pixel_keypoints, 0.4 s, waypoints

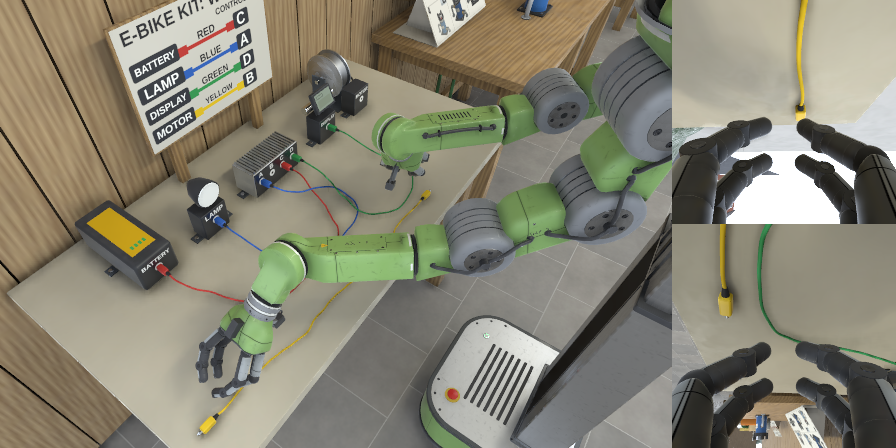R 174 -151 1162, 22 9 97, -93 -29 24, 20, tips 18 -18 147, 18 18 147, -18 18 146, -18 -18 147. L -205 274 816, -50 85 18, 72 52 -46, 21, tips 18 18 147, 18 -19 146, -18 -18 146, -18 18 146. Base. Camera 1713, 0 -66 -75

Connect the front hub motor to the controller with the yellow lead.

R575421497592444489582436492t500500500m500500500r500500500 L404679477381776476368756472i500500500m500500500r500501500 B500500500
